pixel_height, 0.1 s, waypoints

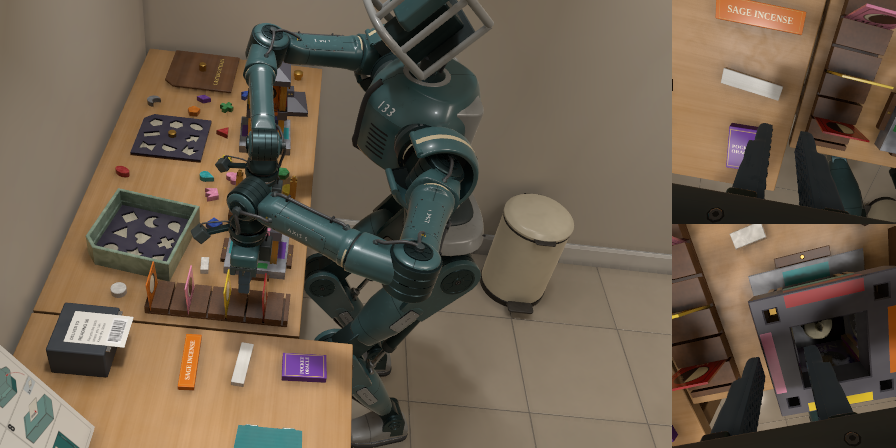R -45 1081 1174, -1 100 0, 3 0 100, 34. L -53 1026 945, 0 100 1, 3 -1 100, 21. Base. Camera 1223, 8 67 74, 99 -12 0

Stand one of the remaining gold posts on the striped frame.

R266200171500500499500 L244280197498500500500 B501501500
